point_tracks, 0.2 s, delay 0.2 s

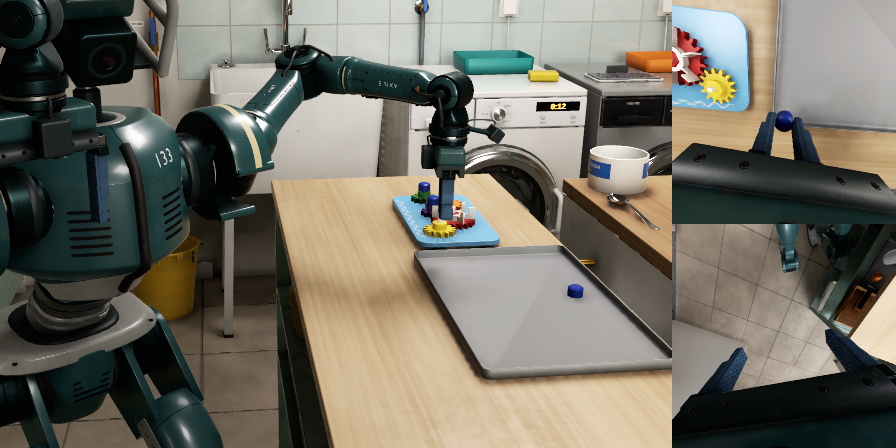R -298 -2 964, 0 95 32, 74 -21 64, 110. L 191 -25 1643, -1 95 32, -1 32 -95, 24. Base. Camera 603, 0 -95 -32
0: (33.1, 106.0, 0.926)
1: (-17.1, 235.5, 0.923)
2: (101.4, 208.4, 1.006)
10: (447.5, 141.8, 1.605)
11: (445.6, 212.6, 1.623)
12: (443.1, 205.0, 1.664)
base: (0.000, 0.000, 0.000)

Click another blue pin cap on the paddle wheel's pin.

0: (33.3, 105.8, 0.926)
1: (-17.0, 235.4, 0.923)
2: (101.6, 208.3, 1.006)
10: (452.7, 129.1, 1.696)
11: (449.6, 194.3, 1.725)
12: (449.2, 191.1, 1.744)
